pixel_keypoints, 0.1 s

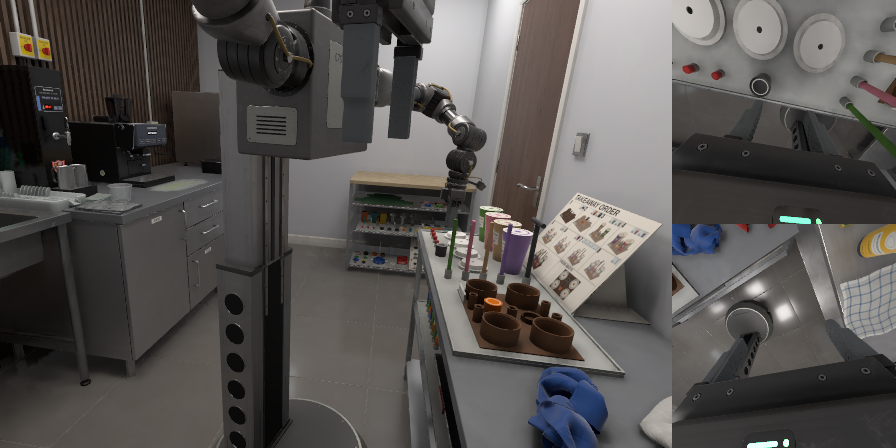R 39 -83 310, -5 96 27, -40 23 -89, 110. L 390 -7 1258, -9 96 28, -15 26 -95, 58. Base. Camera 463, 5 -96 -27

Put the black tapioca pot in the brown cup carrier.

R558123499 L612457535610511535606502533 B500500500
